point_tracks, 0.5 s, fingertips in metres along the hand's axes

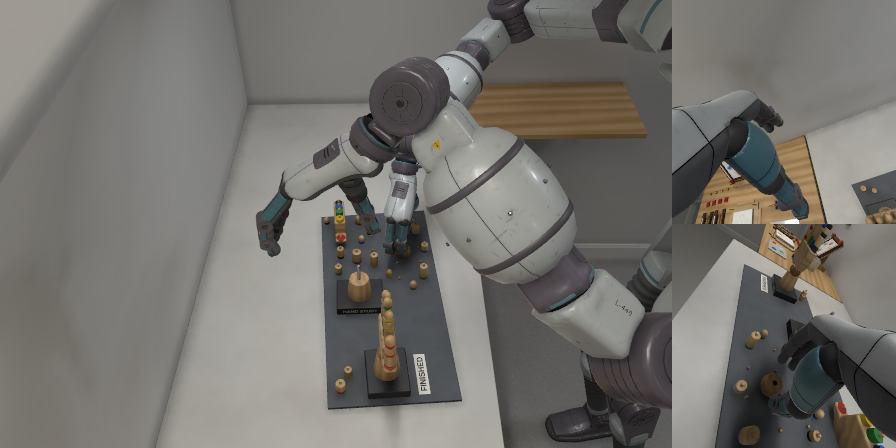R 162 36 1608, 4 72 69, -38 65 -66, 52, tips 21 21 153, 34 94 155, 9 94 155. L -19 10 920, 5 72 69, 99 -13 6, 119, tips 22 14 152, 30 -130 154, 6 -130 154. Base. Camera 1215, -5 -72 -69
0: (402.0, 201.4, 1.525)
1: (404.8, 228.0, 1.632)
2: (395.7, 247.3, 1.584)
3 thumb: (0.021, 0.021, 0.153)
4 index: (0.034, 0.094, 0.155)
5 middle: (0.009, 0.094, 0.155)
10: (315.6, 163.5, 0.837)
11: (369.8, 223.4, 0.924)
12: (273.0, 236.1, 0.916)
13 thumb: (0.022, 0.014, 0.152)
14 index: (0.030, -0.130, 0.154)
15 middle: (0.006, -0.130, 0.154)
base: (0.000, 0.000, 0.000)

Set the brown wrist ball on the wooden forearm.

0: (402.7, 209.0, 1.541)
1: (404.8, 236.3, 1.644)
2: (397.2, 252.5, 1.604)
3 thumb: (0.021, 0.028, 0.153)
4 index: (0.034, 0.087, 0.155)
5 middle: (0.009, 0.088, 0.154)
10: (315.6, 163.1, 0.837)
11: (369.8, 223.0, 0.925)
12: (272.9, 235.7, 0.916)
